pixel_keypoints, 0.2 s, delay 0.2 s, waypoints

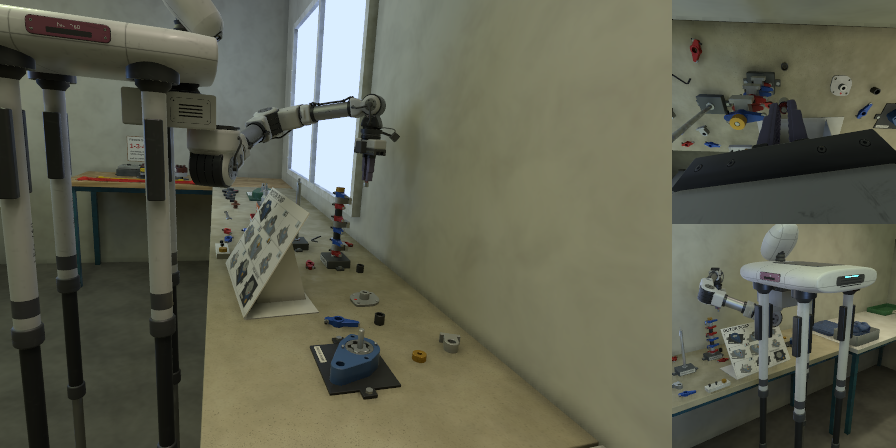R 101 -152 1297, -7 97 23, 52 23 -82, 12. Base. Camera 456, 7 -97 -22

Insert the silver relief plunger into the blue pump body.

R531371395525434394530435398 B499500500
